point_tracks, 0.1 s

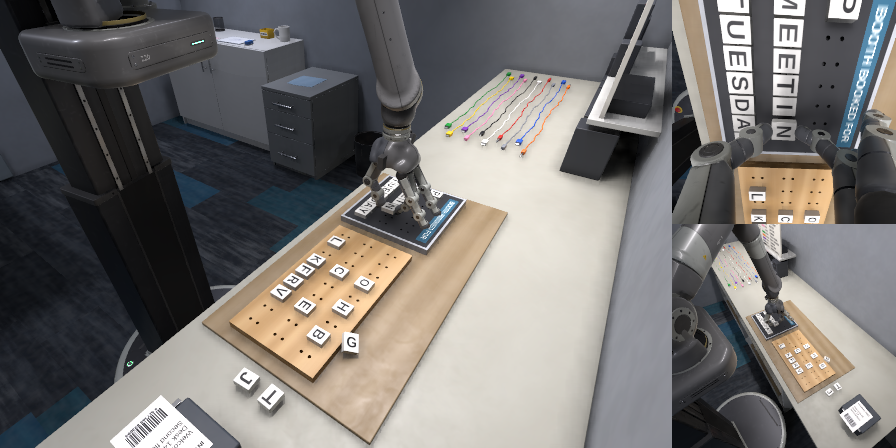R 135 -53 934, 2 80 60, 81 34 -48, 29, tips 0 -27 176, 30 108 170, 0 25 178, -30 106 172. Camera 1373, -2 -80 -60
0: (393.1, 158.1, 0.862)
1: (380.9, 198.6, 0.946)
2: (398.2, 204.8, 0.922)
3: (0.000, -0.027, 0.176)
4: (0.030, 0.108, 0.170)
5: (0.000, 0.025, 0.178)
6: (-0.030, 0.106, 0.172)

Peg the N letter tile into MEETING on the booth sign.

0: (392.5, 159.8, 0.864)
1: (382.9, 201.0, 0.945)
2: (395.1, 205.4, 0.928)
3: (0.000, -0.021, 0.174)
5: (0.000, 0.015, 0.175)
6: (-0.030, 0.108, 0.171)
